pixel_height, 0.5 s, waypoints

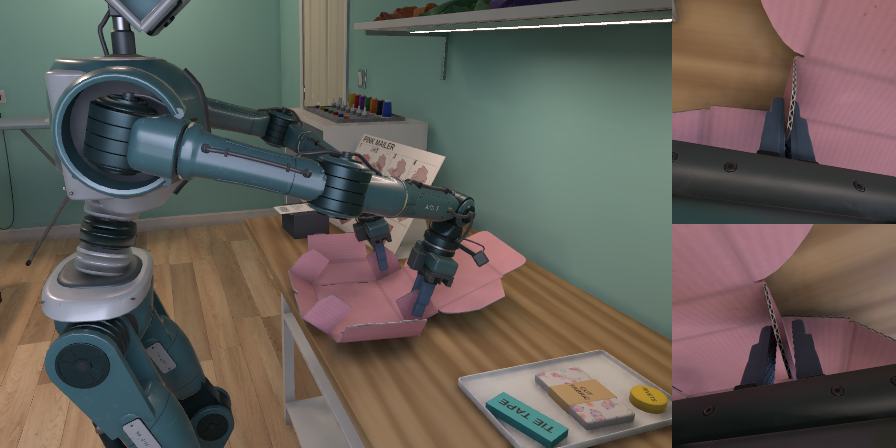R 161 481 959, -30 95 -7, 20 -1 -98, 18. L 114 484 1187, 24 97 6, 19 1 -98, 2. Base. Camera 530, 0 31 95, 100 -1 0

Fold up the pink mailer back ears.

R408304056498500509482 L375265043507501461498 B500500500
